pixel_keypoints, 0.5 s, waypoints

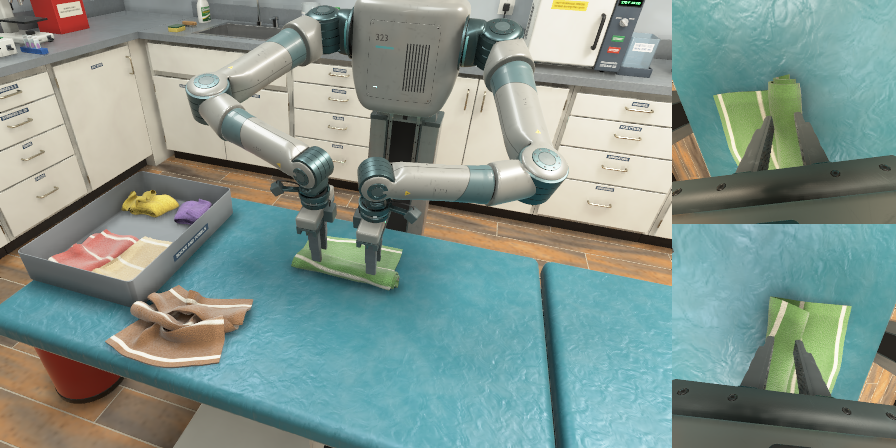R -41 66 1087, 3 71 71, 31 -68 67, 31. L 90 93 1050, 4 70 71, -32 68 -66, 33. Base. Camera 724, 3 -83 -56

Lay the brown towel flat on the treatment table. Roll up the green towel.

R477517507477575512484551509 L533536507530595511536568509 B500500500
